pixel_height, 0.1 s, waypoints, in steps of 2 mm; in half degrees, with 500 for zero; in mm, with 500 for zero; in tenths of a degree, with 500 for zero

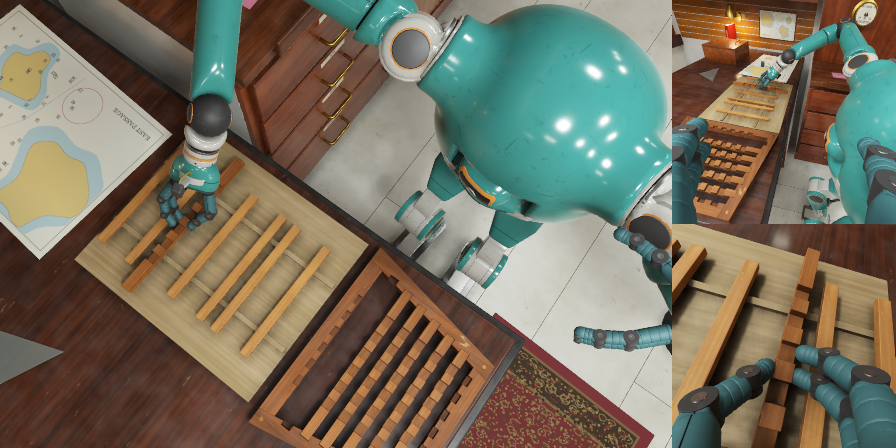R -289 1015 328, -34 77 -54, -92 -16 35, 14, tips 0 -16 145, 12 18 147, -12 13 147. L 354 709 140, -82 38 44, 46 -3 89, 126, tips 0 75 145, 12 -74 147, -12 -74 147. Base. Camera 1836, 0 95 30, 100 0 0

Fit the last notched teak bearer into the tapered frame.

R183219411500500500486t500506498i500500500m500492497 B499500500
